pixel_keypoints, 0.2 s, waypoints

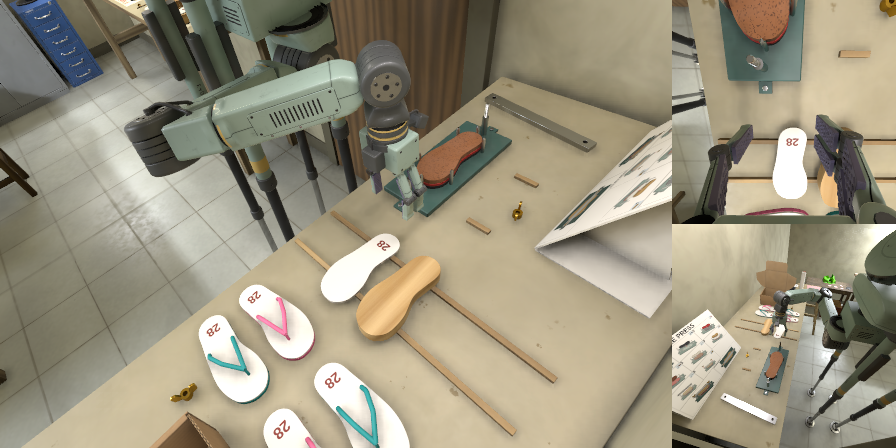R 107 -51 729, 18 63 75, 66 49 -57, 77. Base. Camera 632, -17 -63 -76

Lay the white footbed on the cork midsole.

R521435452511488459550528456 B501500500
